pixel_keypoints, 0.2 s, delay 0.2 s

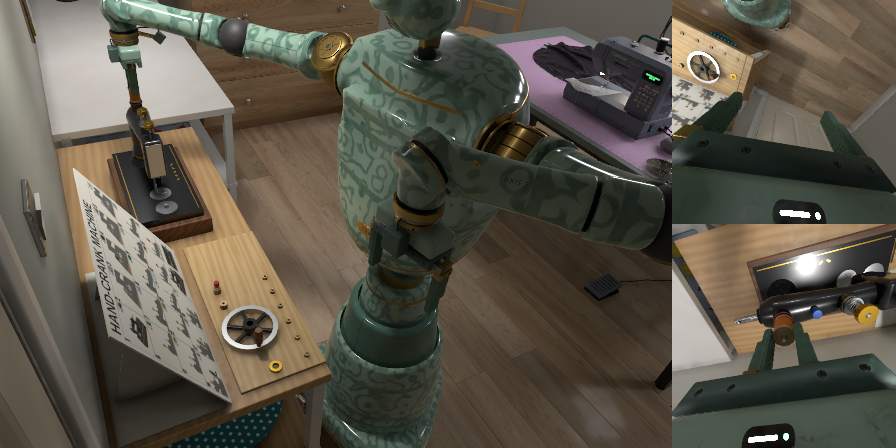R -544 -367 1399, -8 78 62, 46 58 -67, 27. L 100 84 791, -7 77 63, 64 52 -57, 110. Base. Camera 940, 7 -77 -63

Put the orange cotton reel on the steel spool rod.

R291229500295289504300302497 L578489500
